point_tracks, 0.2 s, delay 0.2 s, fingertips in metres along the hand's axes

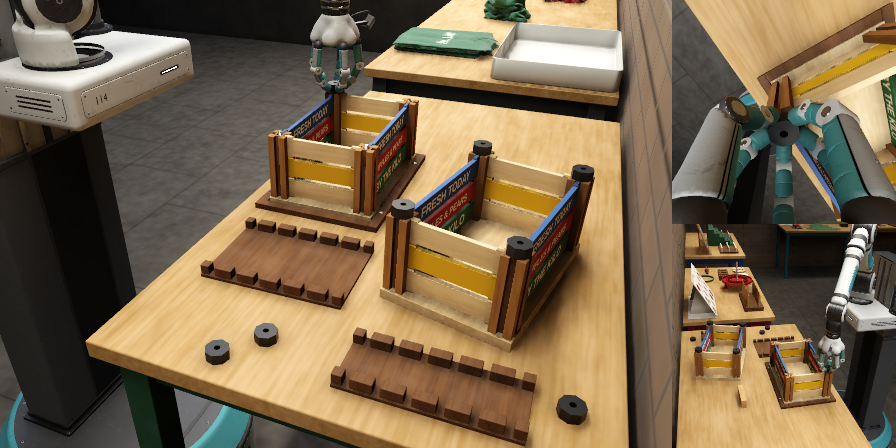R -2 -311 1296, 0 86 52, -25 50 -83, 27, tips 0 -22 145, 19 -6 145, 13 17 146, -12 17 146, -20 -6 145. Base. Camera 558, 0 -86 -51
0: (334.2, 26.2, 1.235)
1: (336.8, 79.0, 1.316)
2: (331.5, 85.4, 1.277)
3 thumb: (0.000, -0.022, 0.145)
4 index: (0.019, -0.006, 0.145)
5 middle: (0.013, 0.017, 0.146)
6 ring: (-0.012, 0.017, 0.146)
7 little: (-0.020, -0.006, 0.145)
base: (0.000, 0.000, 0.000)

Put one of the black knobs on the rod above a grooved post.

0: (334.3, 26.5, 1.236)
1: (339.5, 81.0, 1.307)
2: (329.0, 84.0, 1.288)
3 thumb: (0.000, -0.009, 0.139)
4 index: (0.005, -0.001, 0.137)
5 middle: (0.006, 0.003, 0.138)
6 ring: (-0.005, 0.003, 0.138)
7 little: (-0.005, -0.002, 0.137)
